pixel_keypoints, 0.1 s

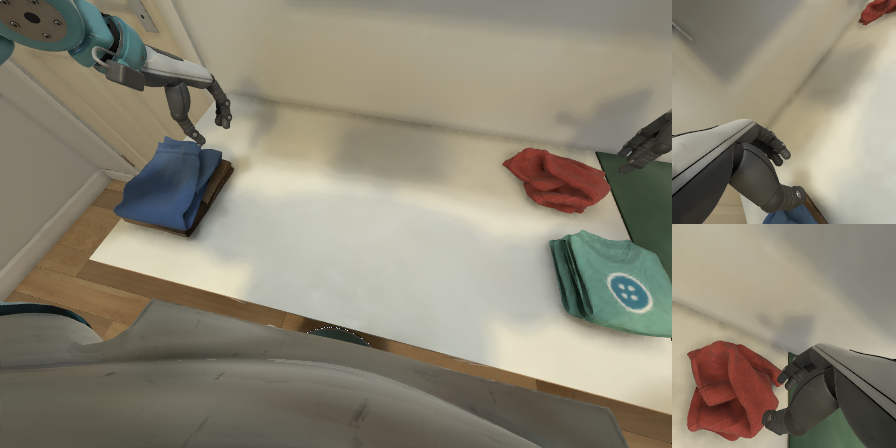R 561 -124 429, -6 54 84, 64 -62 45, 42, tips 15 19 124, 21 75 126, 4 75 125. L -229 -174 411, -4 54 84, -45 74 -50, 42, tips 15 -19 124, 21 -75 125, 4 -76 125. Base. Head 12 62. Camera 453, 0 -47 -88

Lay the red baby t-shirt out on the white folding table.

R873307505790415503793389508t500496500i500504500m500504500 L339241501364370503386345497t499500500i500500500m500500500 B500500500
